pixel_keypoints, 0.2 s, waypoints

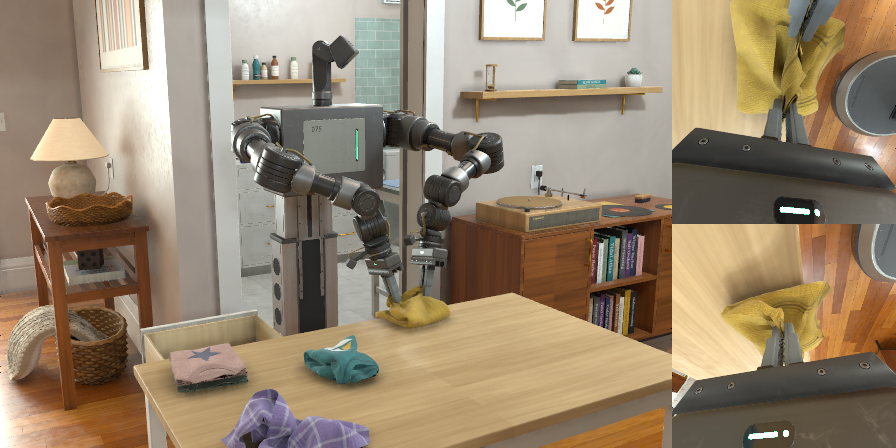R 159 197 1895, 33 93 14, -45 3 89, 4. L 244 187 1939, -13 99 -9, -44 3 90, 7. Base. Camera 1445, -1 -98 -21

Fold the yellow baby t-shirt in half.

R545535493561597492559597488 L594525495588589490593589493 B500500500
